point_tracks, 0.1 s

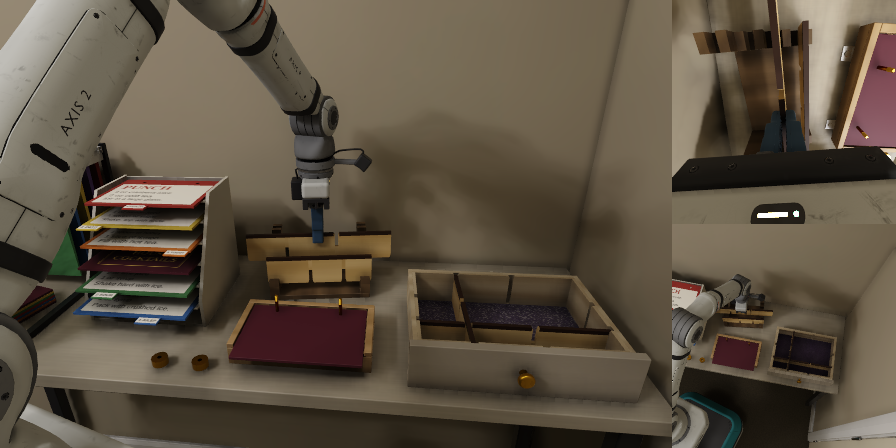R -34 21 828, 2 92 39, 2 39 -92, 5. Camera 459, -2 -92 -39
0: (314.9, 173.7, 0.782)
1: (317.2, 231.5, 0.840)
2: (317.0, 236.9, 0.817)

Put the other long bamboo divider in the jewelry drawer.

0: (321.3, 163.4, 0.767)
1: (323.2, 223.4, 0.823)
2: (323.0, 227.6, 0.805)
